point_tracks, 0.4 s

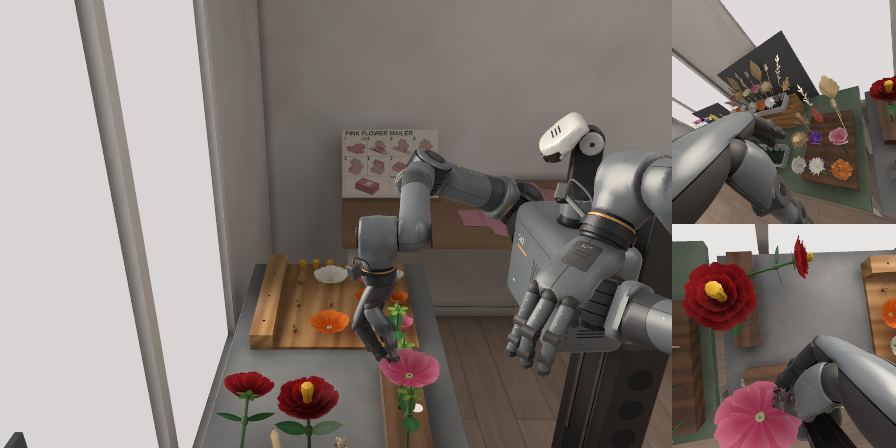R 98 240 1020, 47 85 -21, -53 47 70, 0, tips 17 39 124, 24 53 125, 6 53 125, -13 41 59. L 276 144 727, 0 91 42, 80 -25 55, 96, tips 17 13 122, 29 -106 123, 6 -107 125, -18 -107 121. Base. Camera 910, -1 -91 -42
0: (357.0, 296.6, 1.046)
1: (392.0, 352.9, 1.013)
2: (385.5, 356.2, 1.027)
3: (0.017, 0.039, 0.124)
4: (0.024, 0.053, 0.125)
5: (0.006, 0.053, 0.125)
6: (-0.013, 0.041, 0.059)
10: (563.0, 252.0, 0.677)
11: (572.6, 318.4, 0.759)
12: (520.0, 350.8, 0.695)
13: (0.017, 0.013, 0.122)
14: (0.029, -0.106, 0.123)
15: (0.006, -0.107, 0.125)
16: (-0.018, -0.107, 0.121)
base: (0.000, 0.000, 0.000)

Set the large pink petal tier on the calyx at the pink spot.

0: (358.5, 299.6, 1.047)
1: (393.5, 356.0, 1.014)
2: (386.9, 359.3, 1.028)
3: (0.018, 0.045, 0.122)
4: (0.024, 0.050, 0.124)
5: (0.006, 0.050, 0.124)
6: (-0.013, 0.041, 0.060)
10: (563.1, 251.6, 0.677)
11: (572.6, 318.0, 0.759)
12: (520.1, 350.4, 0.695)
